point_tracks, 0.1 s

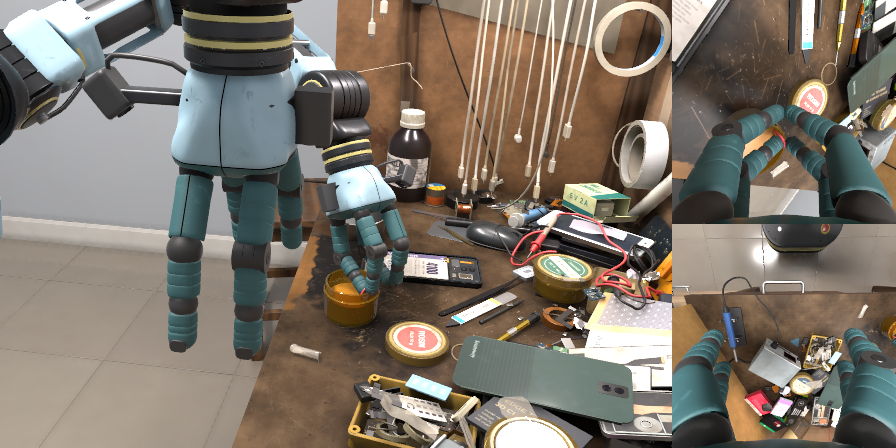R -59 32 396, -4 90 42, 12 -42 90, 112, tips 19 -66 131, 19 66 131, -19 66 131, -19 -66 131. L 50 65 722, 25 97 0, 51 -13 -85, 0, tips 19 7 132, 19 -7 131, -19 -8 132, -19 9 132. Camera 417, 4 -90 -43
0: (239.3, 87.3, 0.346)
1: (213.5, 329.7, 0.337)
2: (266.7, 228.5, 0.456)
3: (0.019, -0.066, 0.131)
4: (0.019, 0.066, 0.131)
5: (-0.019, 0.066, 0.131)
6: (-0.019, -0.066, 0.131)
10: (352.8, 179.7, 0.722)
11: (382.4, 277.5, 0.713)
12: (372.9, 278.3, 0.730)
13: (0.019, 0.007, 0.132)
14: (0.019, -0.007, 0.131)
15: (-0.019, -0.008, 0.132)
16: (-0.019, 0.009, 0.132)

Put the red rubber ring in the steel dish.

0: (239.4, 87.4, 0.346)
1: (213.7, 329.8, 0.337)
2: (266.9, 228.5, 0.456)
10: (353.0, 177.2, 0.720)
11: (382.9, 275.1, 0.712)
12: (373.1, 276.0, 0.729)
13: (0.019, 0.007, 0.131)
14: (0.019, -0.005, 0.130)
15: (-0.019, -0.005, 0.130)
16: (-0.019, 0.007, 0.130)
